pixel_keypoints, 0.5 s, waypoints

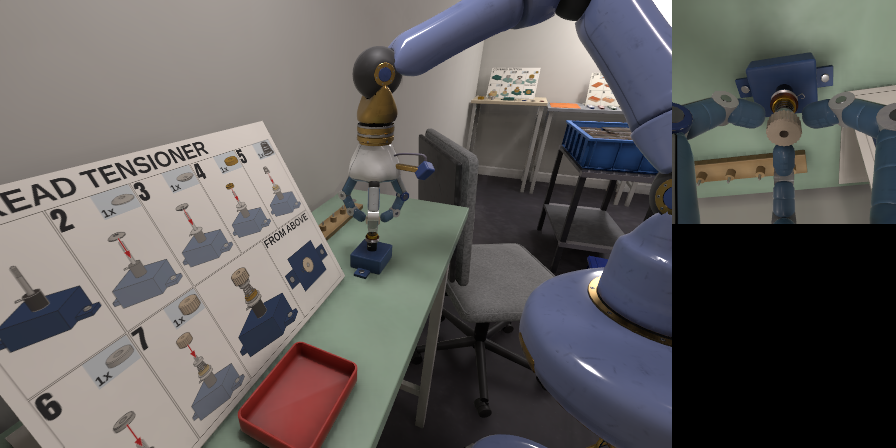R 67 0 623, 2 90 44, -91 20 -36, 32, tips 0 -24 132, 21 12 133, -21 12 132. Base. Camera 357, -1 -90 -44

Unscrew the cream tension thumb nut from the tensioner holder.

R537402501547503466525493535t500500500i500500500m500499500 B500500500
